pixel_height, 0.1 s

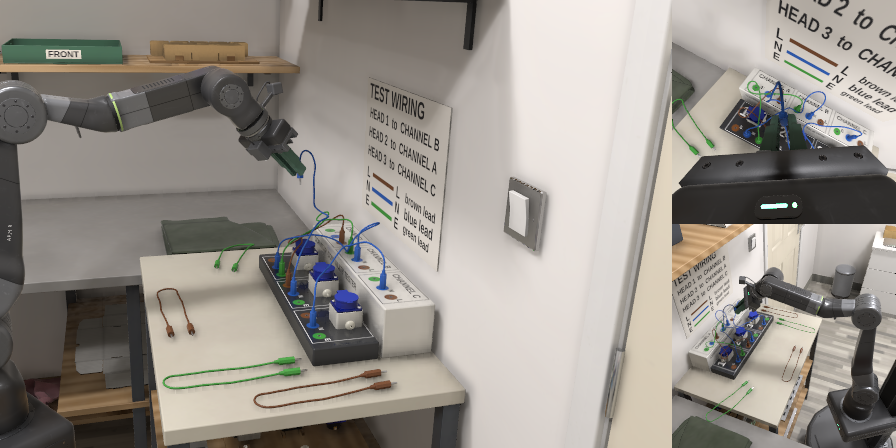R -68 354 1434, 58 72 36, 71 -25 -66, 12. Base. Camera 636, 1 31 95, 100 -4 0

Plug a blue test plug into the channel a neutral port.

R313167273517499497488 B500500500
